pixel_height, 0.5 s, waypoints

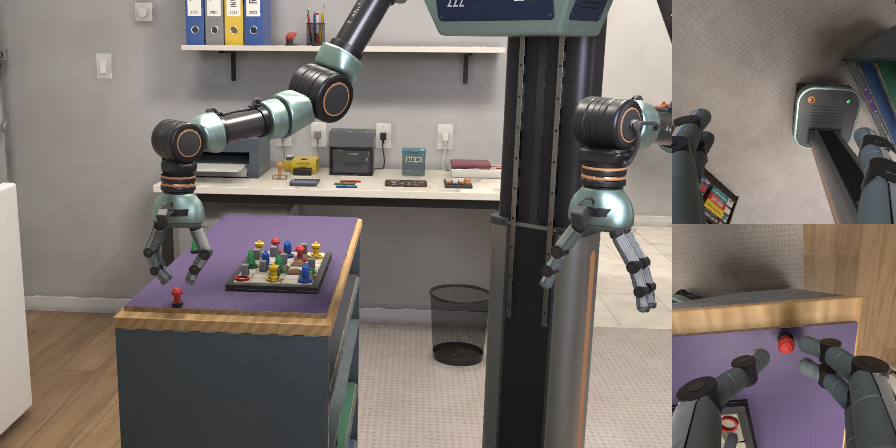R -273 396 1407, -3 100 0, -99 -3 11, 26, tips 0 -22 146, 12 21 147, -12 21 147. L 369 336 1133, 0 100 0, -74 0 67, 126, tips 0 75 145, 12 -74 147, -12 -74 147. Base. Camera 464, 0 21 98, 100 -1 0

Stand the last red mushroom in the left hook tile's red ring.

R178284047500500500489t500506500i500495500m500495500 L594288128 B500500500
